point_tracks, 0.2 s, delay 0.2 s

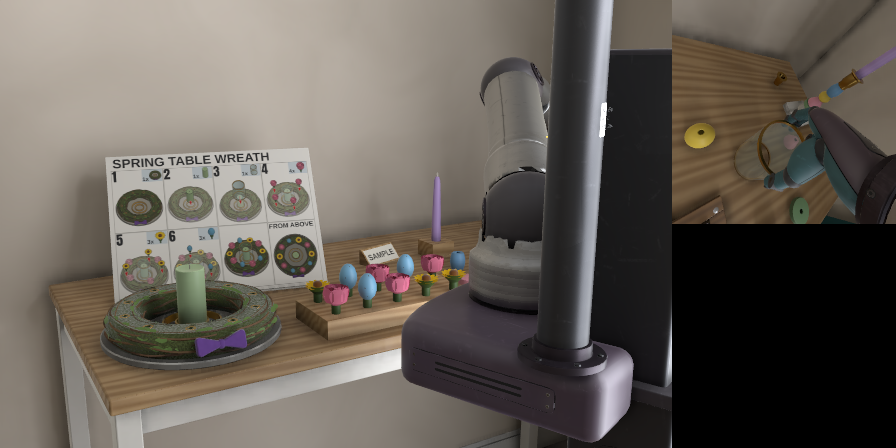R 488 -50 1666, 2 97 23, 34 -22 92, 84, tips 15 -2 124, 24 97 125, 6 97 125, -10 41 64, -21 40 58. Base. Camera 1273, -1 -97 -23
0: (553.1, 148.3, 1.638)
1: (548.7, 205.7, 1.618)
2: (551.8, 196.7, 1.713)
3: (0.015, -0.002, 0.124)
4: (0.024, 0.097, 0.125)
5: (0.006, 0.097, 0.125)
6: (-0.010, 0.041, 0.064)
7: (-0.021, 0.040, 0.058)
base: (0.000, 0.000, 0.000)

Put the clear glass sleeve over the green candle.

0: (553.5, 133.2, 1.629)
1: (549.3, 190.1, 1.617)
2: (551.9, 183.1, 1.697)
3: (0.016, 0.022, 0.125)
4: (0.023, 0.084, 0.127)
5: (0.006, 0.085, 0.124)
6: (-0.010, 0.041, 0.059)
7: (-0.021, 0.040, 0.055)
